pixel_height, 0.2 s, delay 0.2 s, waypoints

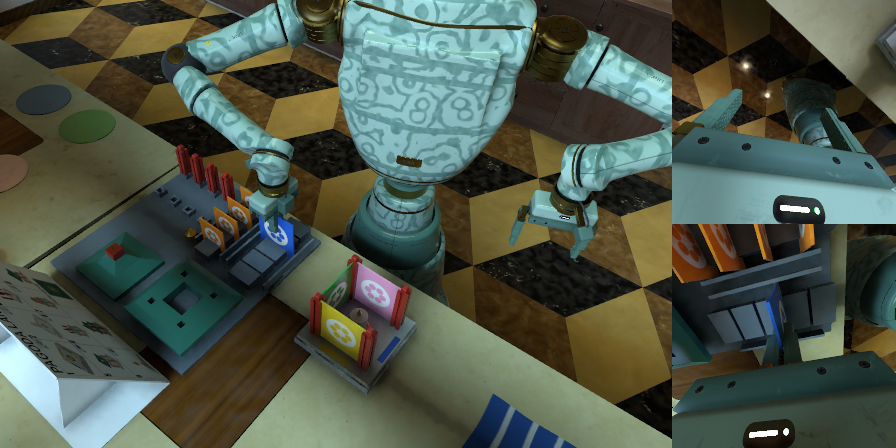R -98 913 813, 0 100 0, 61 0 79, 3. L 450 791 675, -1 100 1, -97 -1 23, 110. Base. Camera 1009, 3 74 67, 100 -5 0

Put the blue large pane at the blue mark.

R275219114499498500497 L543244218499500499500 B500500500
